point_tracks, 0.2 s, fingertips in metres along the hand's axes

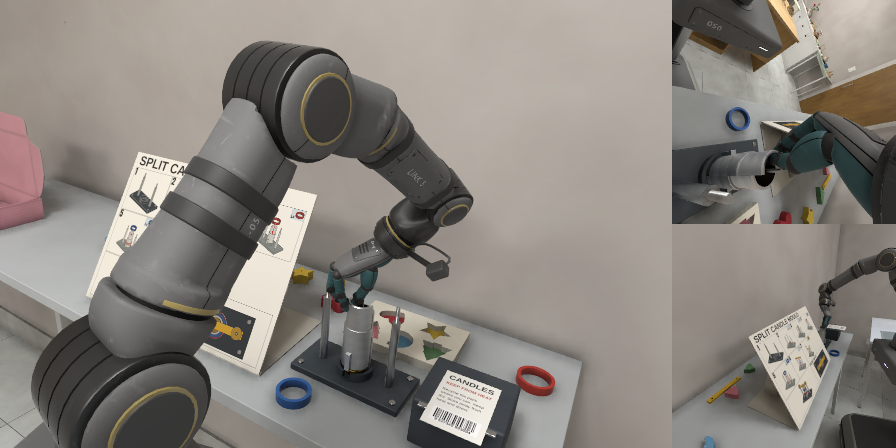R 19 120 740, -9 81 58, -99 -4 -10, 0, tips 13 34 104, 17 44 106, 4 43 105. Base. Camera 1313, 7 -93 -36
0: (357.4, 239.3, 0.671)
1: (354.4, 302.5, 0.741)
2: (341.3, 302.1, 0.739)
3 thumb: (0.013, 0.034, 0.104)
4 index: (0.017, 0.044, 0.106)
5 middle: (0.004, 0.043, 0.105)
base: (0.000, 0.000, 0.000)

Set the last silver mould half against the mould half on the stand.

0: (357.5, 239.2, 0.671)
1: (354.5, 302.4, 0.741)
2: (341.3, 302.1, 0.739)
3 thumb: (0.016, 0.046, 0.100)
4 index: (0.017, 0.034, 0.101)
5 middle: (0.004, 0.042, 0.104)
